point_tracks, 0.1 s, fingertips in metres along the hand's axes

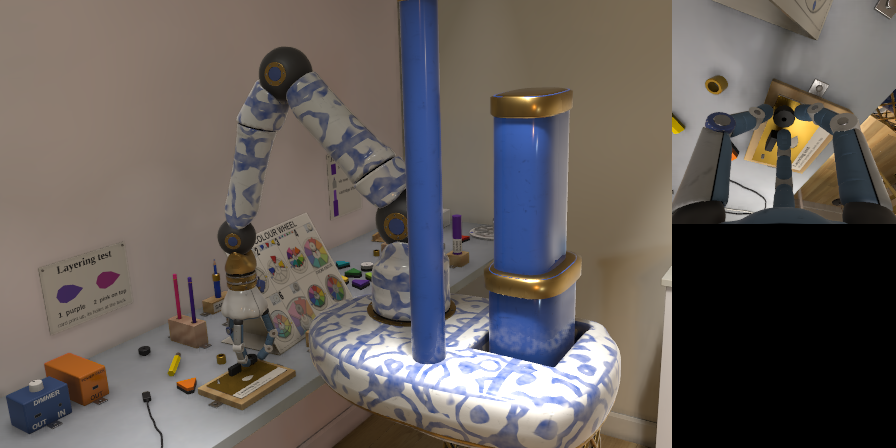R -175 266 1393, 7 96 26, 72 13 -68, 29, tips 0 -23 147, 19 11 147, -19 11 146. Base. Camera 644, -6 -96 -26
0: (243.0, 298.6, 1.362)
1: (241.5, 350.7, 1.410)
2: (256.8, 357.0, 1.376)
3 thumb: (0.000, -0.023, 0.147)
4 index: (0.019, 0.011, 0.147)
5 middle: (-0.019, 0.011, 0.146)
base: (0.000, 0.000, 0.000)

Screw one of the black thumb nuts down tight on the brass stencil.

0: (243.0, 298.7, 1.362)
1: (242.1, 350.9, 1.409)
2: (256.1, 357.0, 1.377)
3 thumb: (0.000, -0.019, 0.147)
4 index: (0.017, 0.009, 0.147)
5 middle: (-0.017, 0.010, 0.146)
